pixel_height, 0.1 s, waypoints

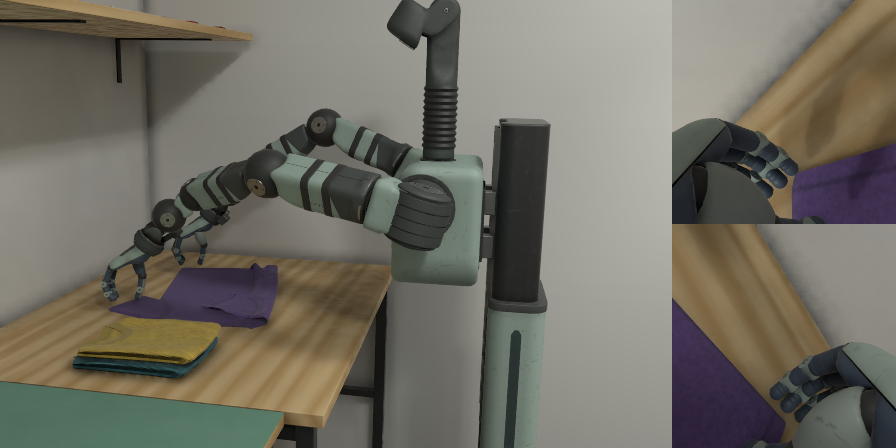R -360 463 1776, -1 100 1, -100 -1 -1, 34, tips 13 16 104, 17 62 105, 3 62 105, -11 63 102. L -438 463 1479, -1 100 1, 100 1 1, 34, tips 13 -16 104, 18 -63 105, 4 -63 105, -11 -63 102. Base. Camera 497, 0 20 98, 100 -2 0

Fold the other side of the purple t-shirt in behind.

R189265019500498500501t500500500i500500500m500501500r501500500 L125299022500499500501t500500500i500500500m500500500r500499500 B500500500
